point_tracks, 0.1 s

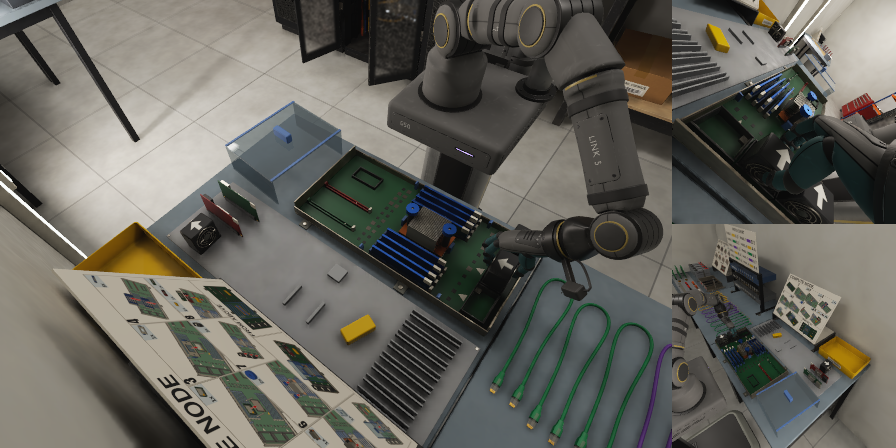R 303 76 697, 6 58 81, -77 -49 40, 32, tips 13 15 105, 19 59 105, 4 60 105. Base. Camera 684, -5 -58 -81
0: (524.3, 227.5, 0.599)
1: (515.1, 272.7, 0.687)
2: (488.2, 257.4, 0.707)
3: (0.013, 0.015, 0.105)
4: (0.019, 0.059, 0.105)
5: (0.004, 0.060, 0.105)
base: (0.000, 0.000, 0.000)

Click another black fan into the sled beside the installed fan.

0: (525.1, 226.6, 0.596)
1: (511.8, 269.7, 0.687)
2: (492.4, 258.9, 0.701)
3: (0.015, 0.050, 0.093)
4: (0.017, 0.037, 0.097)
5: (0.004, 0.048, 0.101)
